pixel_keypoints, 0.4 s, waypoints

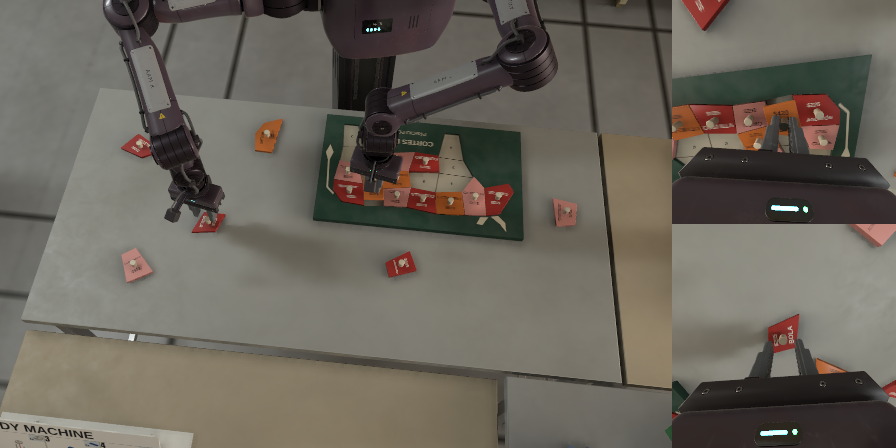R -309 -25 1452, -1 44 90, -95 -27 13, 30. L 90 -91 1474, -1 44 90, -95 -28 13, 12. Base. Camera 1345, 1 -44 -90

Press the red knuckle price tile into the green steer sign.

R359445501379487501359478501 L540402500532440499541443500 B500500500
